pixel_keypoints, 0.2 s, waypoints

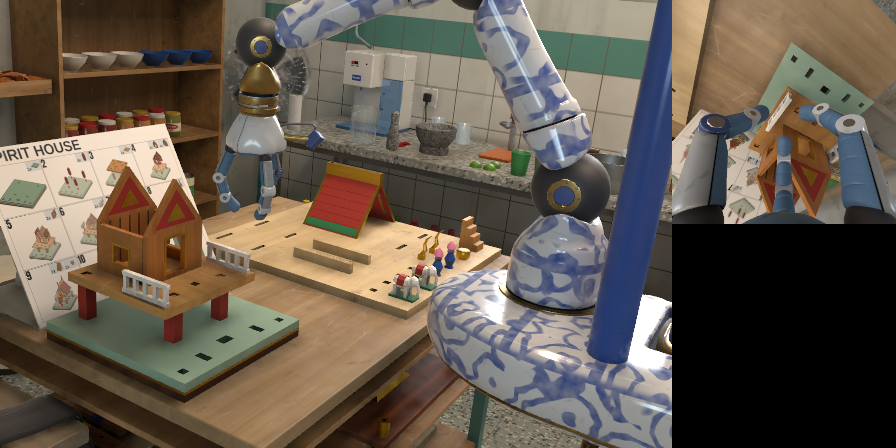R -132 -30 1163, -9 93 36, -52 26 -81, 40, tips 0 -28 147, 24 14 147, -24 14 146. Base. Camera 555, 8 -95 -30

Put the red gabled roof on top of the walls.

R437351550442448550419462549t500500500i500500500m500500500 B500500500
